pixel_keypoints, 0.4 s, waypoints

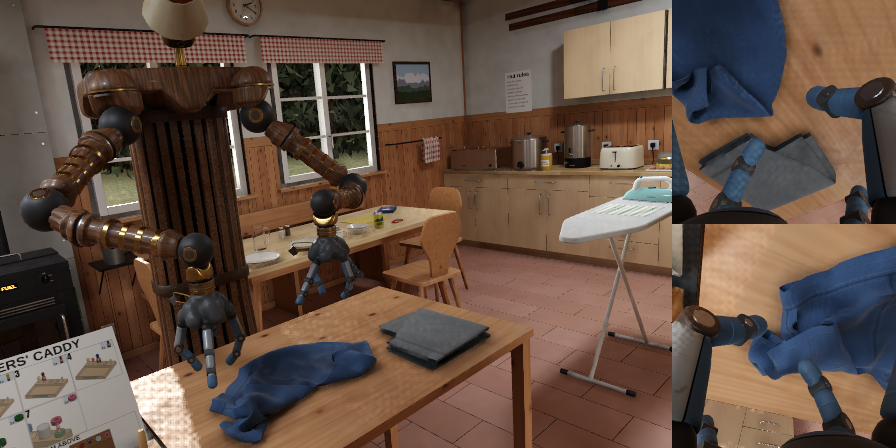R -301 337 1197, 10 98 19, 97 -14 22, 55, tips 0 -37 179, 145 0 158, 0 37 179, -146 0 158. L -9 211 1523, 10 98 19, -75 -5 66, 70, tips 0 45 179, 146 0 158, 0 -45 179, -140 0 163. Base. Camera 1481, -10 -98 -20

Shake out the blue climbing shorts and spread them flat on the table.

R376649521370719524394713518t500509497i498500502m500486495r502500501 L492544500487596498506602502t500500500i500500501m500500501r494500494
